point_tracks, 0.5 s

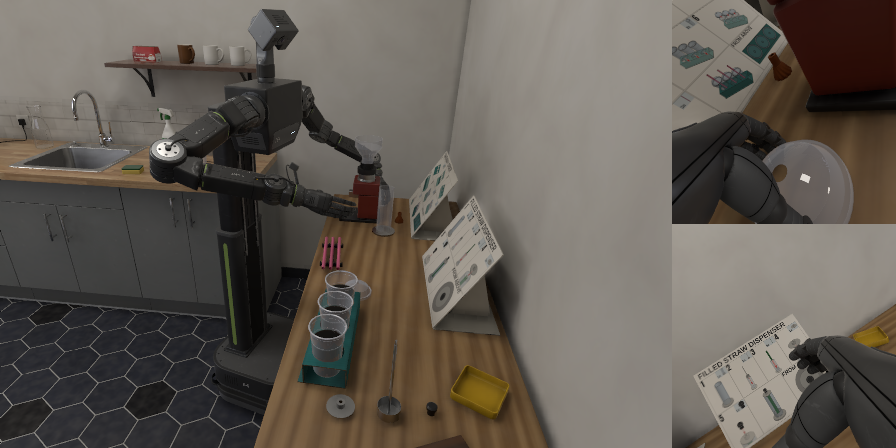R 11 -71 1265, 68 4 73, 69 32 -65, 81, tips 13 -20 99, 18 98 99, 3 99 101, -10 99 97, -24 96 80. L 202 -117 2065, -16 93 33, -63 -35 69, 81, tips 13 10 103, 18 -82 106, 3 -85 105, -10 -84 102, -24 -85 87. Base. Camera 808, 2 -90 -43
0: (309.9, 195.8, 1.177)
1: (327.5, 194.6, 1.298)
2: (350.7, 204.3, 1.232)
3: (0.013, -0.020, 0.099)
4: (0.018, 0.098, 0.099)
5: (0.003, 0.099, 0.101)
6: (-0.010, 0.099, 0.097)
7: (-0.024, 0.096, 0.080)
10: (381.1, 175.2, 2.025)
11: (369.3, 195.8, 2.099)
12: (383.6, 202.3, 2.030)
13: (0.013, 0.010, 0.103)
14: (0.018, -0.082, 0.106)
15: (0.003, -0.085, 0.105)
16: (-0.010, -0.084, 0.102)
17: (-0.024, -0.085, 0.087)
base: (0.000, 0.000, 0.000)

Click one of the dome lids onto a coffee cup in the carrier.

5: (0.003, 0.098, 0.101)
10: (381.0, 175.4, 2.026)
11: (370.4, 196.5, 2.094)
12: (382.2, 201.8, 2.036)
13: (0.012, -0.001, 0.106)
14: (0.018, -0.078, 0.105)
15: (0.003, -0.079, 0.105)
16: (-0.010, -0.077, 0.102)
17: (-0.024, -0.079, 0.091)
